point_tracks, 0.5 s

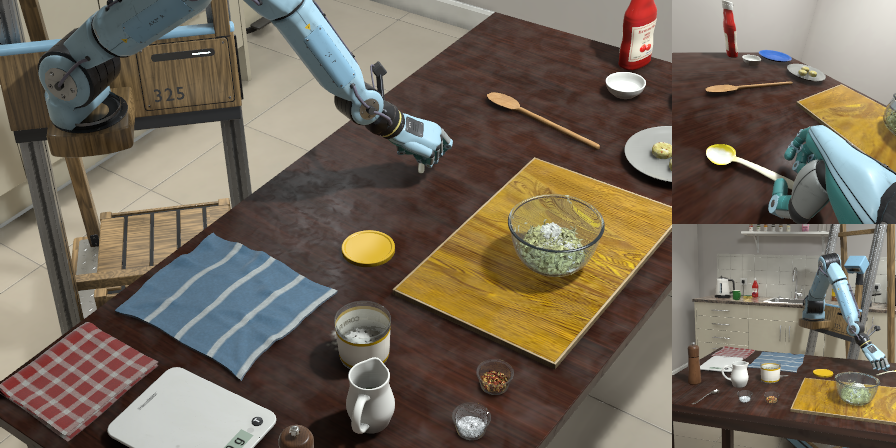R 176 -141 2259, 10 47 88, 99 3 -12, 16, tips 17 25 106, 17 69 107, 6 44 74, -10 40 66, -21 39 60. Camera 2070, -5 -79 -61
0: (420.6, 120.5, 2.154)
1: (413.3, 153.1, 2.262)
2: (431.4, 153.5, 2.257)
3: (0.017, 0.025, 0.106)
4: (0.017, 0.069, 0.107)
5: (0.006, 0.044, 0.074)
6: (-0.010, 0.040, 0.066)
7: (-0.021, 0.039, 0.060)

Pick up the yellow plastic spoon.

0: (419.2, 125.2, 2.162)
1: (414.4, 157.5, 2.269)
2: (427.6, 157.8, 2.266)
3: (0.017, 0.030, 0.105)
4: (0.018, 0.064, 0.106)
5: (0.007, 0.043, 0.073)
6: (-0.010, 0.040, 0.065)
7: (-0.021, 0.039, 0.058)
